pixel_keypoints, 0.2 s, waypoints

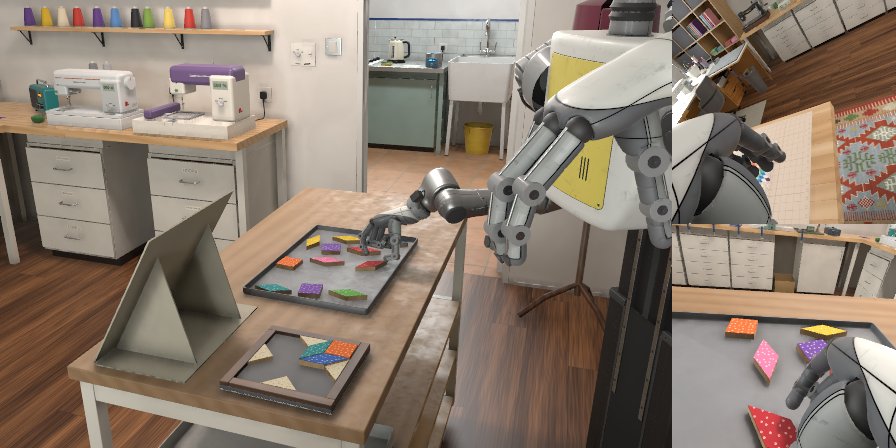R 97 82 1564, -30 95 -3, -76 -22 62, 28, tips 15 20 122, 17 81 123, 7 47 80, -11 43 71. L 181 6 472, 0 94 35, 99 -5 13, 104, tips 9 10 133, 25 -112 135, 7 -113 135, -11 -113 131. Base. Camera 651, 0 -94 -35

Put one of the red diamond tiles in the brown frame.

R549486502541558504528551501t500501500i500498500m499500500r500500501 L762264501817504500661519501 B500500500
